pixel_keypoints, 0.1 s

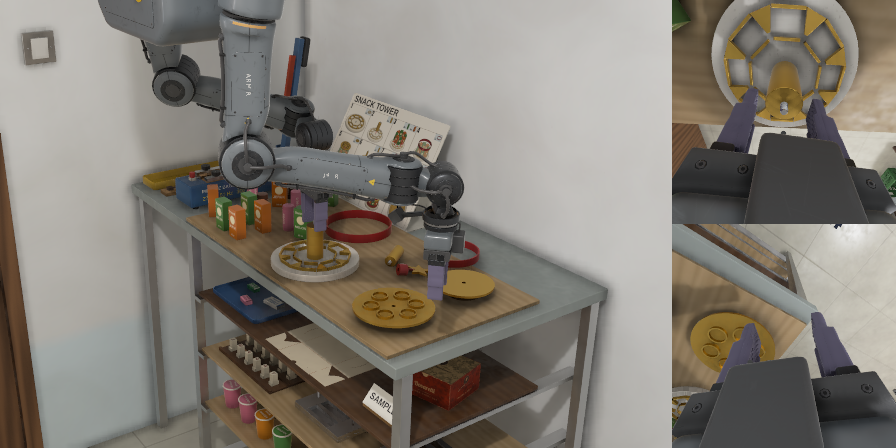R 195 118 1758, -1 92 38, -22 37 -90, 57. L -51 -7 2157, -1 93 38, 46 34 -82, 54. Base. Camera 935, 1 -92 -38

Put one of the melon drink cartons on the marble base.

R603504500 L477420500484499500471484500 B500500500
